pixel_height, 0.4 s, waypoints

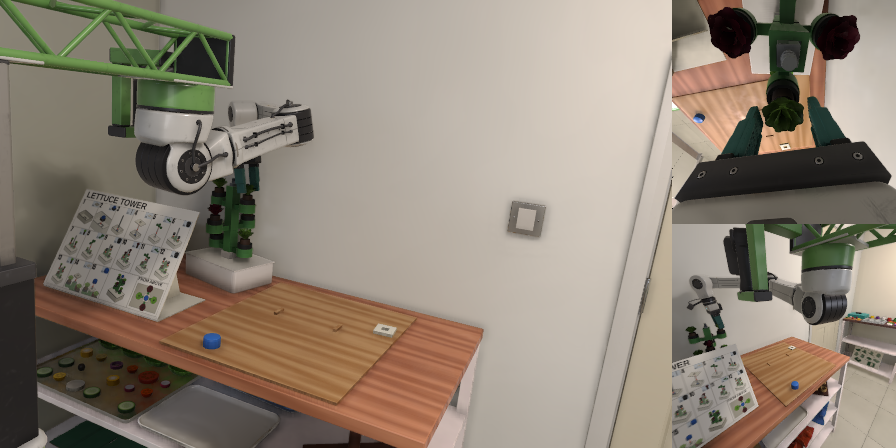R -243 261 1582, 16 98 -8, 43 0 90, 59. Base. Camera 570, 2 21 98, 100 -10 0

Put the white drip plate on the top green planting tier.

R250176345501500501508 B500500500
